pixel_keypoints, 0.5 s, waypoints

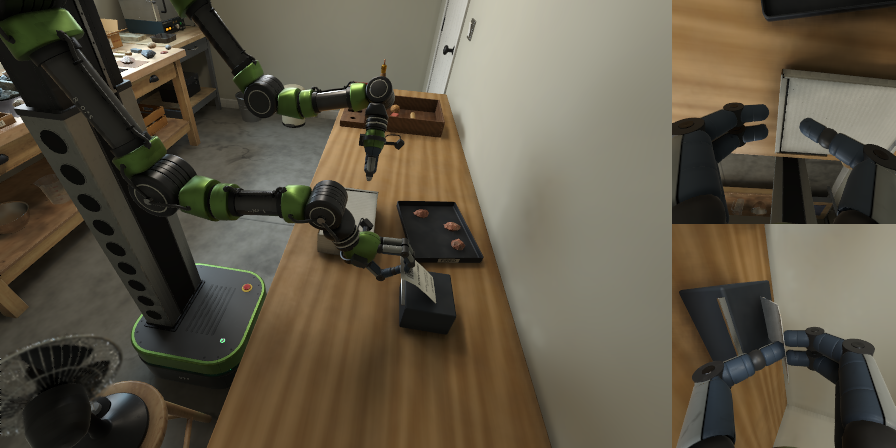R 159 96 690, 91 38 14, 38 -66 -65, 0, tips 0 -7 128, 12 7 130, -12 7 130. L 102 -146 978, -5 75 66, -15 65 -75, 30, tips 0 24 130, 12 -23 131, -12 -23 131. Base. Camera 1476, 5 -75 -66

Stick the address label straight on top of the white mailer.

R507480552554514544558505545t500504498i500497499m500497498 L537374500532433504533422496t500500500i500500500m500500500 B500500500
